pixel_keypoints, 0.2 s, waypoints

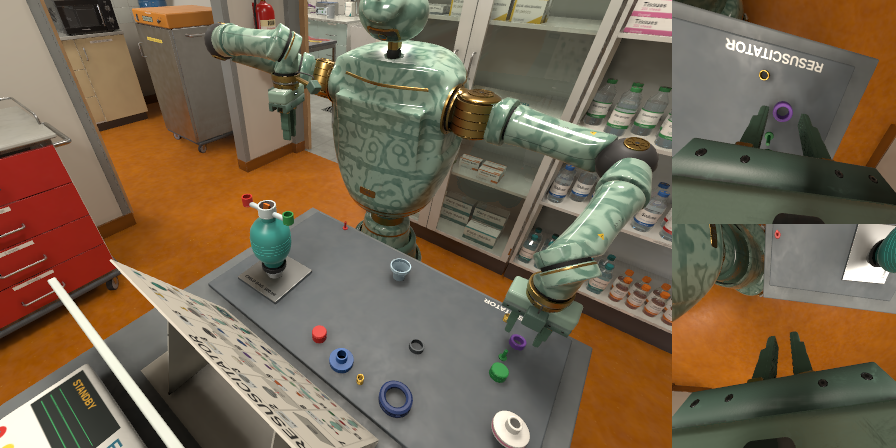R -124 -243 899, -2 80 61, -33 57 -76, 18. L 375 217 670, 6 73 68, 77 39 -50, 42. Base. Camera 625, 2 -79 -61

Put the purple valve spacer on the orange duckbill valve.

R450294500 L704613508700677507667652507 B500500500
